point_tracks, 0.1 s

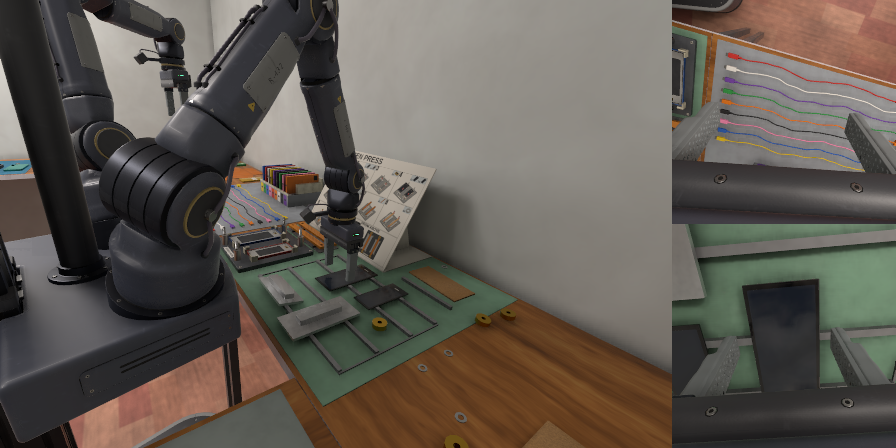R 8 105 767, -5 94 35, -56 -31 77, 79. L -496 -350 1000, -4 94 35, -69 -28 66, 110. Base. Camera 408, 4 -94 -35
0: (340.8, 220.0, 0.725)
1: (350.5, 275.7, 0.729)
2: (327.0, 258.4, 0.805)
10: (172.3, 70.0, 0.958)
11: (170.2, 111.1, 1.043)
12: (185.3, 113.0, 0.957)
base: (0.000, 0.000, 0.000)

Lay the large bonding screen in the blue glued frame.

0: (338.3, 225.0, 0.727)
1: (348.0, 280.5, 0.730)
2: (324.9, 262.9, 0.807)
10: (172.2, 70.0, 0.958)
11: (170.2, 111.1, 1.043)
12: (185.3, 113.0, 0.957)
